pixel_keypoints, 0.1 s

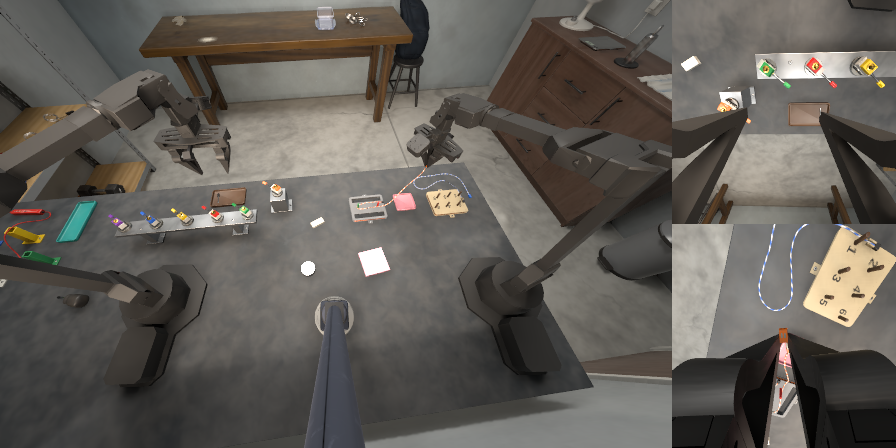R 297 -193 729, 3 51 86, 56 71 -44, 6. L -313 -141 573, 3 52 85, -100 5 0, 66. Camera 653, 0 -51 -86

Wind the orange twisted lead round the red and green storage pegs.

R590345501577393498580396505 L349354500361418500394415500
